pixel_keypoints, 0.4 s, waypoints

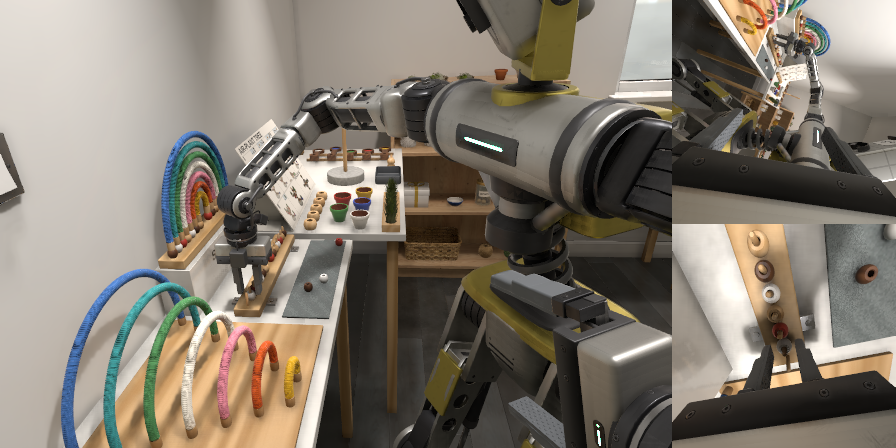R -194 144 997, 5 91 42, 99 1 -13, 31. L 154 105 373, -26 -15 96, -20 -96 -20, 110. Base. Camera 587, -5 -91 -42

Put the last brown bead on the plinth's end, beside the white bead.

R424496500420567500441568500 L813812500671577500689784500 B500500500
